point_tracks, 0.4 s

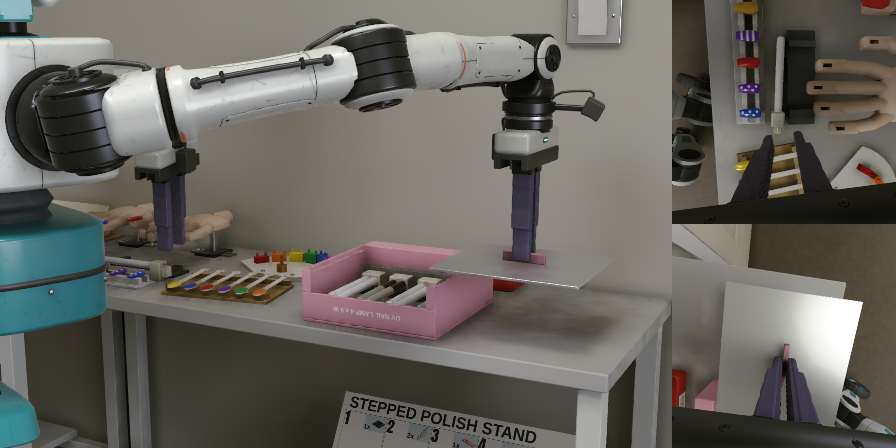R 255 36 1344, 0 98 19, -49 17 -85, 7. L -276 27 1662, 0 95 30, 37 -28 89, 29. Base. Camera 416, -1 -98 -19
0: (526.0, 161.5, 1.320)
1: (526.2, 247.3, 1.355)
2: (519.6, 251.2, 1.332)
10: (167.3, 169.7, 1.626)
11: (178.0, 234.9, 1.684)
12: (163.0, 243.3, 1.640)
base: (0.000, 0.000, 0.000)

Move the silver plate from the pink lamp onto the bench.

0: (537.7, 216.7, 1.325)
1: (537.5, 301.4, 1.357)
2: (532.8, 305.0, 1.340)
10: (152.4, 169.1, 1.650)
11: (165.1, 236.6, 1.695)
12: (145.9, 242.1, 1.654)
